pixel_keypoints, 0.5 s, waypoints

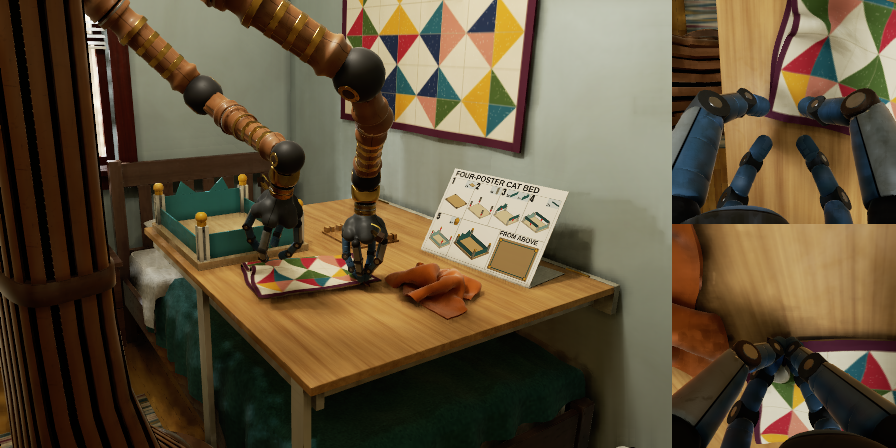R 77 142 1626, -1 96 28, -90 -14 42, 1, tips 0 -7 180, 8 4 183, 0 14 179, -11 -2 177. L -175 66 1528, -22 79 57, 26 -52 82, 50, tips 0 35 179, 35 0 179, 0 -34 179, -35 0 179. Base. Camera 645, 2 -96 -29

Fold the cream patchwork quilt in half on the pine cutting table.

R527516519529576520525575517t500527480i454497467m500464473r533502475 L440482500439524502429548498t500500500i500500500m500500500r500500500 B500500500
